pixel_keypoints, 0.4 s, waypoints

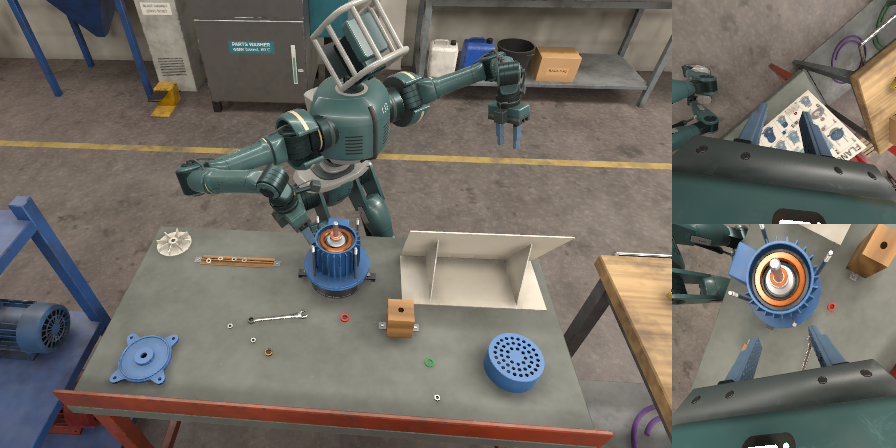R -87 20 1172, 29 57 77, 55 56 -61, 66. L 526 -249 1330, 21 82 53, 54 35 -76, 45. Base. Camera 1839, -1 -72 -69

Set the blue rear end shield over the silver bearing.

R407514496411545490426574490 L670320500 B500500500
